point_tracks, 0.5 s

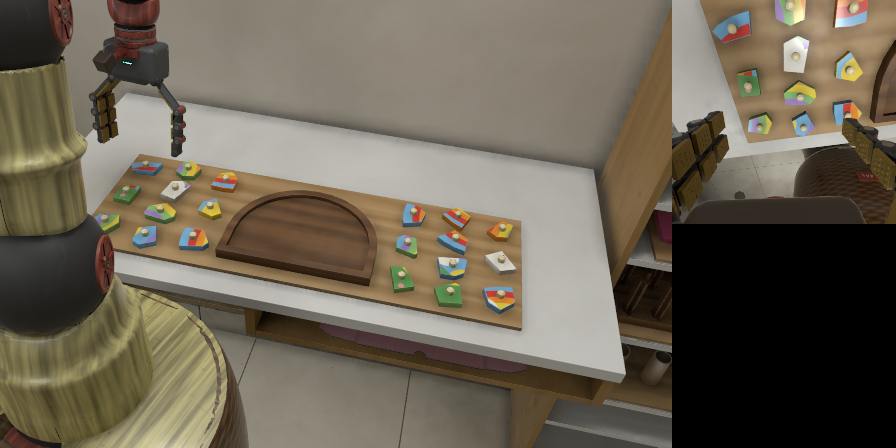R -336 -138 1095, -10 85 51, 95 24 -20, 121. Base. Camera 792, 5 -74 -67
0: (137.0, 76.0, 1.034)
1: (105.4, 134.7, 1.110)
2: (177.4, 152.0, 1.081)
base: (0.000, 0.000, 0.000)

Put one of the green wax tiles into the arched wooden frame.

0: (121.8, 100.0, 1.062)
1: (112.6, 154.3, 1.147)
2: (147.3, 167.4, 1.123)
